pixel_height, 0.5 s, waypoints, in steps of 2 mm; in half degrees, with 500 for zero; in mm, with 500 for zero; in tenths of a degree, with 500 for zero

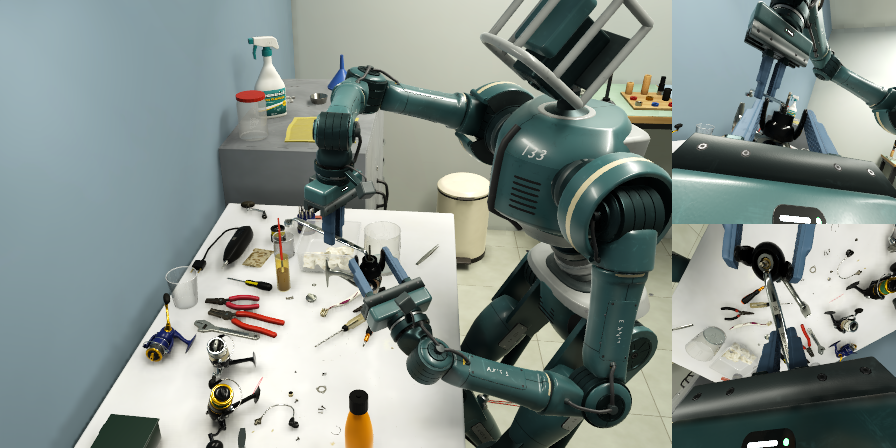R -19 577 986, -4 100 5, -61 2 -79, 12. L 48 600 933, -42 -43 80, 90 -9 43, 56. Base. Camera 1609, -1 49 87, 100 2 0

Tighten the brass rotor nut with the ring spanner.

R333236513495505494488 L370259504500500500491 B500500500
